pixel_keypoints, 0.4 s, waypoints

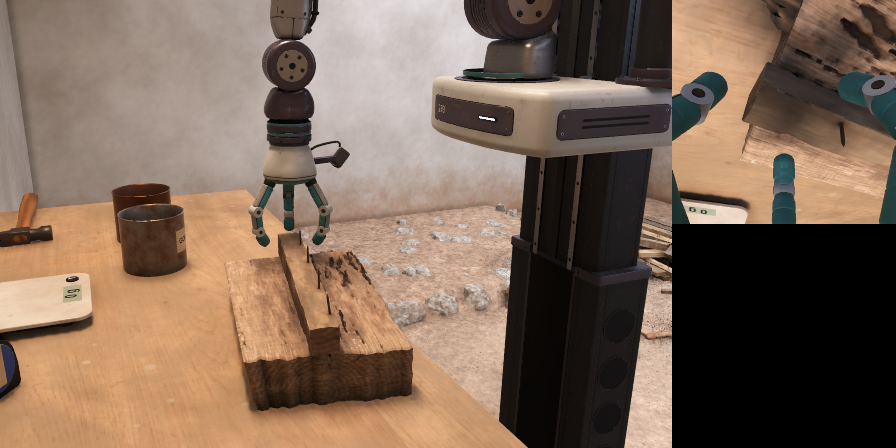R -64 12 908, -1 96 29, 11 29 -95, 69, tips 0 -42 123, 35 20 123, -36 21 123. Camera 1246, 0 -96 -29

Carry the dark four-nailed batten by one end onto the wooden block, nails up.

R456304477443424479445447467t500496500i504502500m496502500
